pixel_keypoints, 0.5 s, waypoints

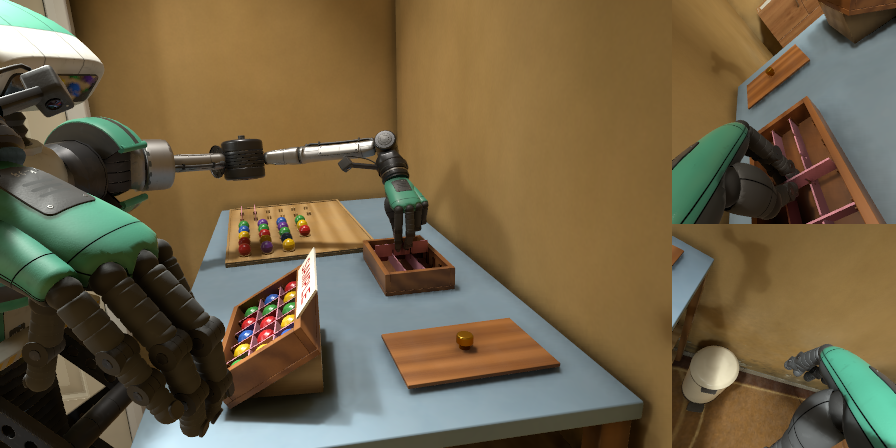R -127 93 284, 5 96 28, 98 1 -20, 96, tips 15 -12 123, 21 106 124, 4 106 125, -13 107 122, -28 104 102. L 136 41 989, 8 98 20, -20 -18 96, 0, tips 15 -39 124, 24 -51 126, 6 -53 125, -10 -41 56, -22 -41 51. Base. Camera 377, -5 -96 -28

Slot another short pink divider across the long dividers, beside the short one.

R249435499i500500500r500500500 L563451505563534504566537504t503490497i498506497m500504498r500500500l501501501 B500500500
